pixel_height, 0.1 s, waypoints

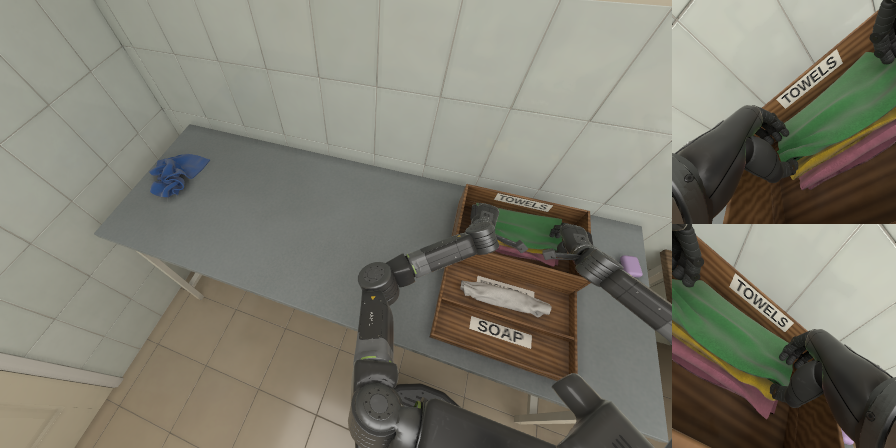R 613 927 485, 7 96 28, 25 -28 92, 40, tips 15 19 124, 21 74 125, 4 75 125, -12 75 122, -28 78 109. L 419 927 565, 14 95 27, -41 31 -86, 40, tips 15 -19 125, 21 -74 126, 4 -75 126, -13 -75 121, -28 -77 109. Base. Camera 1010, -6 84 54, 100 7 0

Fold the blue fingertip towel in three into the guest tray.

R553243085494500503508t500497500i500503500m500503500r500503500l500502500 L483224084492500504505t500502500i500499500m500499500r500499500l500498500 B500500500
